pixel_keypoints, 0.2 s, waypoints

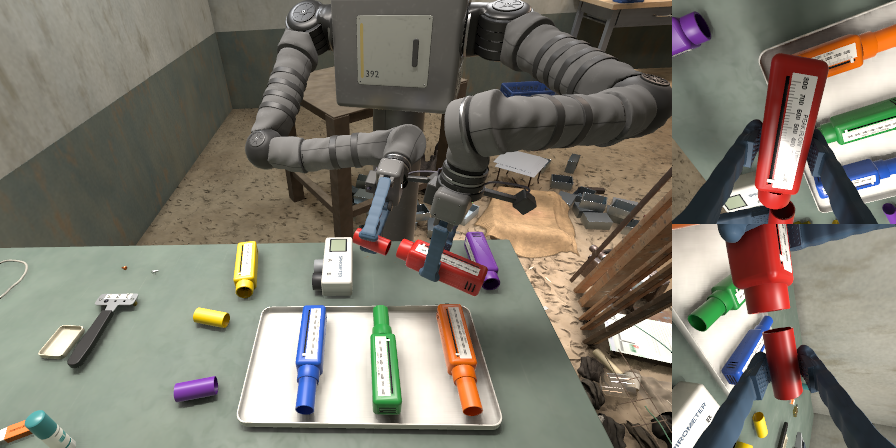R 62 28 700, -33 80 -50, -10 -56 -83, 27. L 174 65 660, -7 78 62, -52 50 -69, 43. Camera 609, -6 -80 -60

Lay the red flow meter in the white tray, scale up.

R554449496537530488537516503 L616474492593571498601545487
